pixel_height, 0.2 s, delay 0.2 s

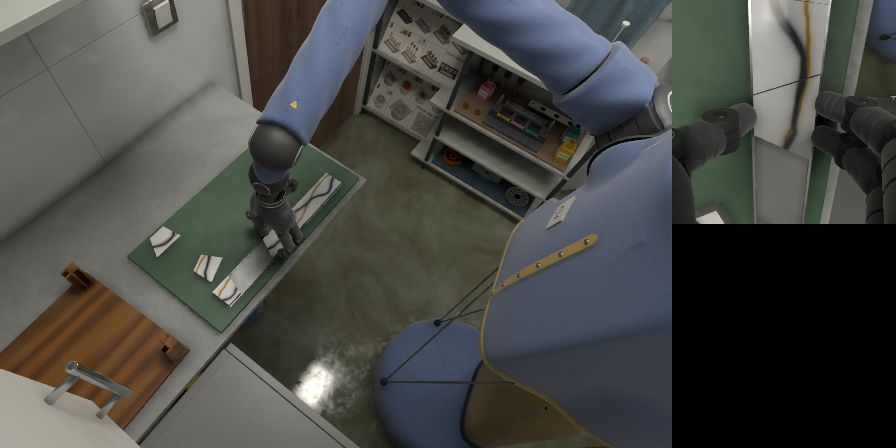R -72 950 492, 0 100 1, 80 0 -61, 45, tips 0 -34 176, 15 33 178, -15 34 178. Base. Camera 985, 7 87 49, 100 -8 0

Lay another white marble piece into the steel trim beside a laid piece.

R273235048500500500517t500490500i500510500m500510500 B500500500
